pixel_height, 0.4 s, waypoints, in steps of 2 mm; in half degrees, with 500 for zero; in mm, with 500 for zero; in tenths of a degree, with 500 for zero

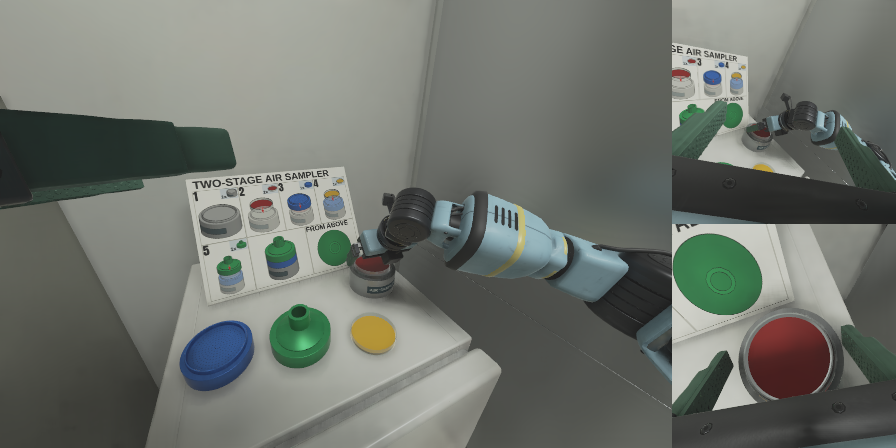R 91 306 476, -18 78 60, 96 -1 30, 110. L -118 26 148, 48 7 88, 86 -22 -45, 110. Base. Camera 1240, 0 41 91, 100 0 0

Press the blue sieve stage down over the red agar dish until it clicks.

R355256480500488500500 L153166607
